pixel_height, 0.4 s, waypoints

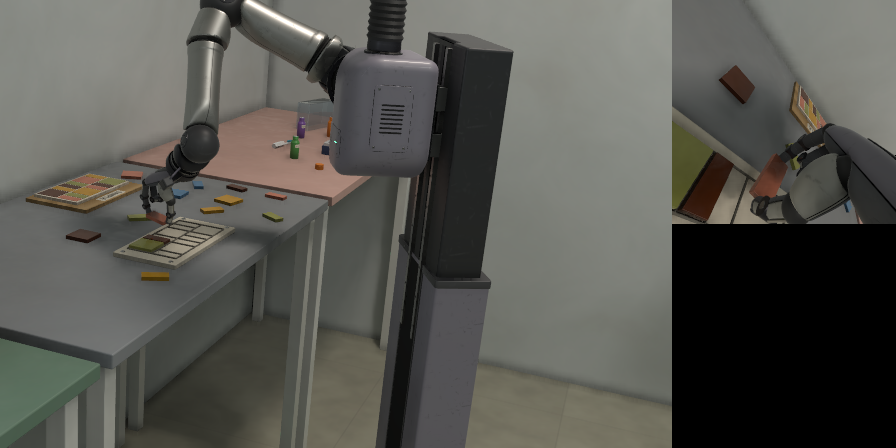R -300 554 1714, 1 98 17, -82 -9 57, 28, tips 12 11 105, 12 66 105, 5 37 53, -8 36 47. Base. Camera 605, 3 30 95, 100 -9 0

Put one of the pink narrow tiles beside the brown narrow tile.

R161220046503468497485t501514498i501486498m500500500r500500500 B500500500
